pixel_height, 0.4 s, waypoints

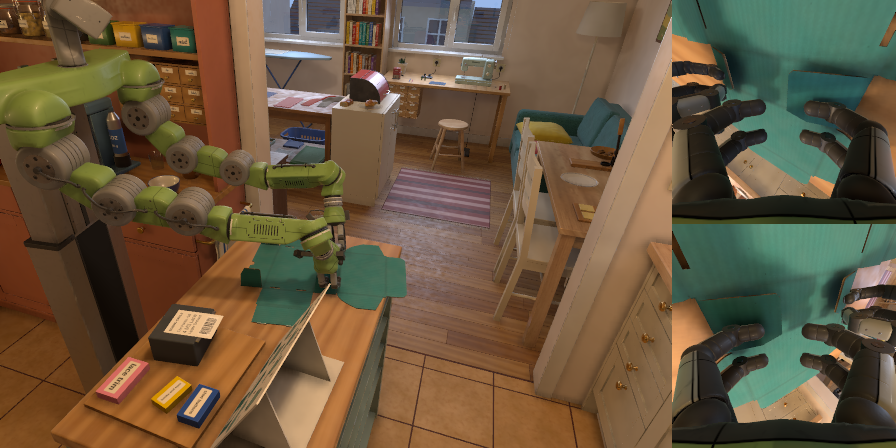R 18 773 1023, 22 84 49, 10 -52 85, 36, tips 18 -27 132, 18 26 130, -18 26 130, -18 -26 130. L 28 773 1122, 11 84 -53, 9 52 85, 37, tips 18 27 132, 18 -26 130, -18 -26 130, -18 26 130. Base. Camera 808, 2 51 86, 100 -3 0

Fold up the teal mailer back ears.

R333272029501500500501t500499499i500500500m500500500r500500500 L336255029499500500501t500500499i500500500m500500500r500500500 B500500500
